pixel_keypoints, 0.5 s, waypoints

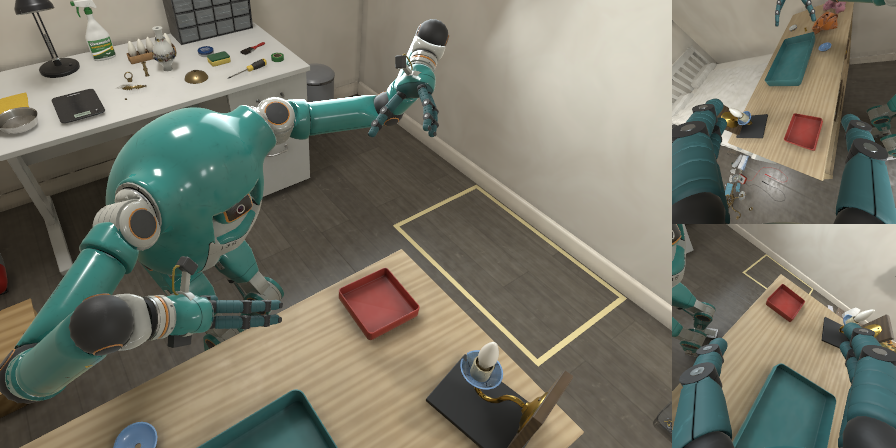R -160 137 760, 55 6 83, 83 4 -56, 126, tips 0 -74 146, 12 73 147, -12 73 147. L 137 -202 968, -33 92 -21, -71 -9 70, 126, tips 0 75 145, 12 -74 147, -12 -74 147. Base. Camera 968, 1 -70 -71

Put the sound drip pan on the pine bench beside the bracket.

R313655538361633521400683520t500508500i500487500m500487500 L579285500 B500500500
